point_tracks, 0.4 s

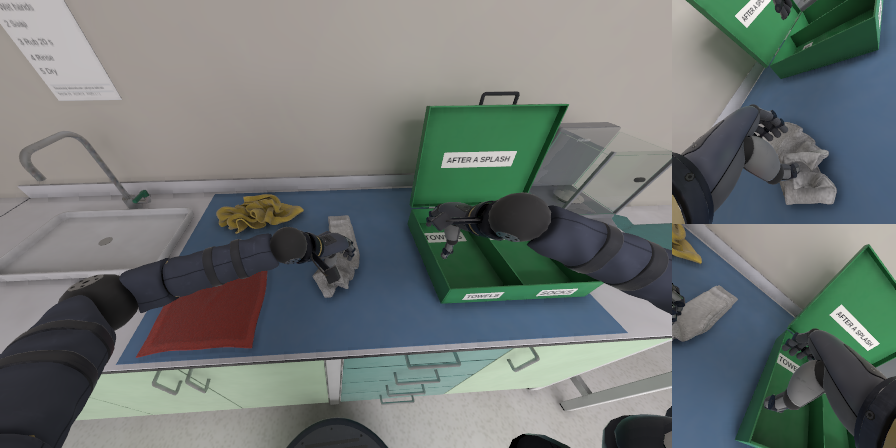R 252 33 554, 0 63 78, -6 -77 63, 80, tips 15 -1 124, 21 94 125, 3 95 125, -13 95 122, -28 96 107. L 11 112 628, 11 64 76, -69 60 -40, 52, tips 15 -13 124, 21 -80 125, 4 -81 125, -12 -81 122, -28 -84 110. Base. Head -6 43. Camera 1476, 0 -73 -68
0: (457.9, 202.0, 0.461)
1: (444.4, 253.6, 0.522)
2: (430.4, 220.6, 0.585)
3: (0.015, -0.001, 0.124)
4: (0.021, 0.094, 0.125)
5: (0.003, 0.095, 0.125)
6: (-0.013, 0.095, 0.122)
7: (-0.028, 0.096, 0.107)
10: (333.9, 237.6, 0.537)
11: (329.9, 271.7, 0.614)
12: (347.5, 254.5, 0.643)
13: (0.015, -0.013, 0.124)
14: (0.021, -0.080, 0.125)
15: (0.004, -0.081, 0.125)
16: (-0.012, -0.081, 0.122)
17: (-0.028, -0.084, 0.110)
base: (0.000, 0.000, 0.000)
head: (-0.099, 0.750)

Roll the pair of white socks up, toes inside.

0: (457.8, 202.0, 0.461)
1: (444.4, 253.6, 0.522)
2: (430.4, 220.6, 0.586)
4: (0.021, 0.095, 0.125)
5: (0.004, 0.095, 0.125)
7: (-0.027, 0.096, 0.107)
10: (320.1, 244.4, 0.506)
11: (321.2, 277.4, 0.591)
12: (342.6, 253.7, 0.616)
13: (0.015, -0.006, 0.124)
14: (0.021, -0.088, 0.125)
15: (0.004, -0.087, 0.125)
16: (-0.012, -0.088, 0.122)
17: (-0.028, -0.089, 0.110)
